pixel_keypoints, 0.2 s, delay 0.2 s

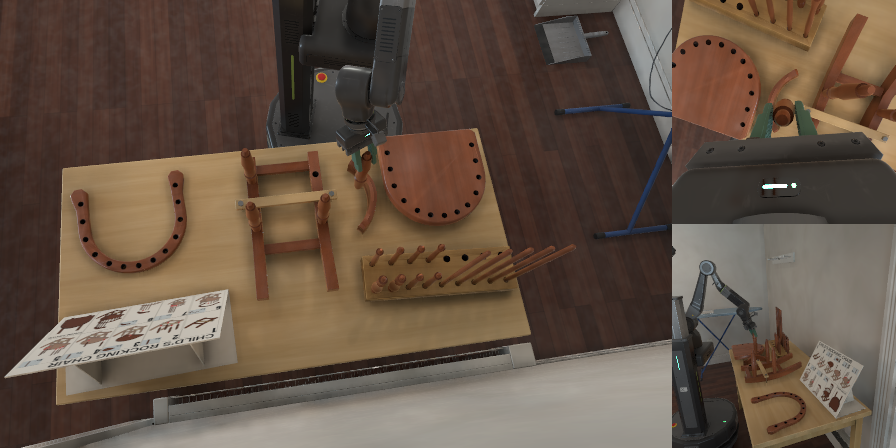R 71 -150 1167, 14 60 79, -84 49 -22, 30. Base. Camera 1303, 7 -31 -95

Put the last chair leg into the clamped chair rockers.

R485327512496382508489387514 B500500500
